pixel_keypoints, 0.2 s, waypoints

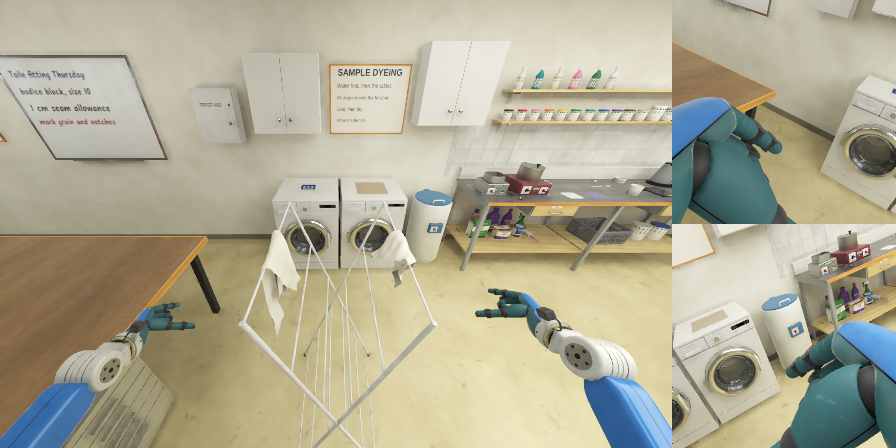R 416 214 616, -60 13 79, 71 -37 60, 65, tips 15 -7 125, 15 101 125, 6 44 74. L -454 268 661, 52 15 84, 77 34 -54, 65, tips 15 8 124, 15 -101 125, 6 -44 74. Base. Head 0 32. Camera 1743, 0 -85 -53

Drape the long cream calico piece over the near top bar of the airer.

done
